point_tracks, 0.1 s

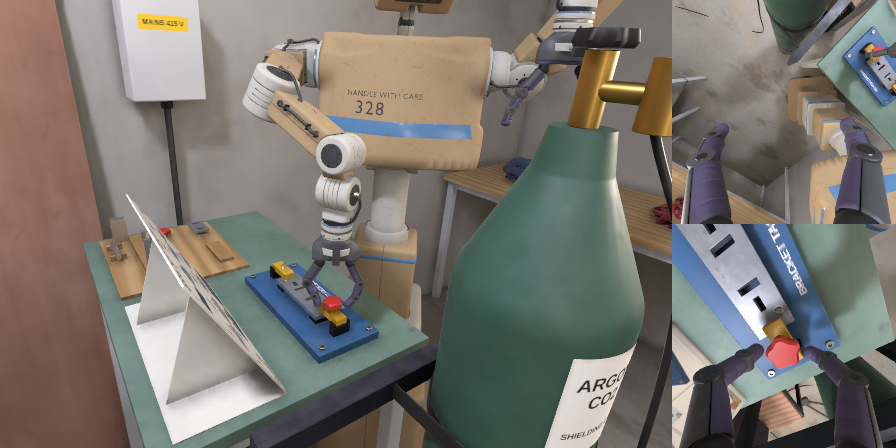R -6 157 858, -4 92 39, 100 3 4, 47, tips 0 -32 146, 0 32 147. L 389 -187 756, -4 92 39, -98 -11 15, 126, tips 0 75 146, 0 -74 147. Base. Camera 560, 4 -92 -39
0: (334.7, 247.0, 0.812)
1: (316.0, 298.9, 0.857)
2: (348.4, 299.6, 0.859)
3: (0.000, -0.032, 0.146)
4: (0.000, 0.032, 0.147)
10: (565.8, 48.8, 0.709)
11: (506.8, 117.6, 0.767)
12: (592.1, 123.2, 0.745)
13: (0.000, 0.075, 0.146)
14: (0.000, -0.074, 0.147)
base: (0.000, 0.000, 0.000)

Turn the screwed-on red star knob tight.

0: (334.5, 246.7, 0.811)
1: (317.8, 303.3, 0.841)
2: (345.6, 294.8, 0.874)
10: (565.7, 48.7, 0.709)
11: (506.8, 117.5, 0.767)
12: (592.1, 123.1, 0.745)
